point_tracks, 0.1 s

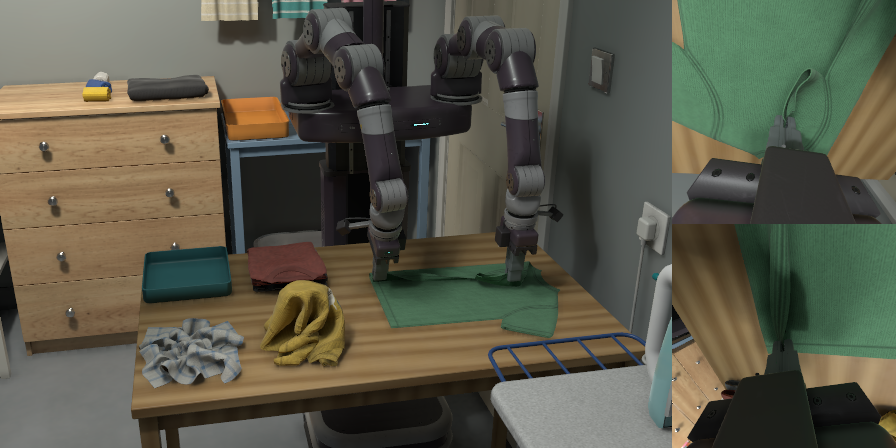R 97 108 1731, -5 75 67, 17 66 -73, 3. L 386 109 1704, -1 89 46, -18 -46 87, 4. Base. Camera 792, -1 -92 -38
0: (383.4, 231.9, 1.652)
1: (377.4, 268.1, 1.740)
2: (379.7, 275.6, 1.723)
10: (518.6, 224.2, 1.649)
11: (510.1, 270.1, 1.715)
12: (514.2, 275.8, 1.694)
base: (0.000, 0.000, 0.000)

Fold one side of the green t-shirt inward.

0: (384.0, 233.9, 1.652)
1: (377.3, 269.1, 1.742)
2: (379.7, 277.5, 1.723)
10: (518.6, 228.1, 1.652)
11: (509.9, 273.7, 1.718)
12: (514.3, 279.8, 1.696)
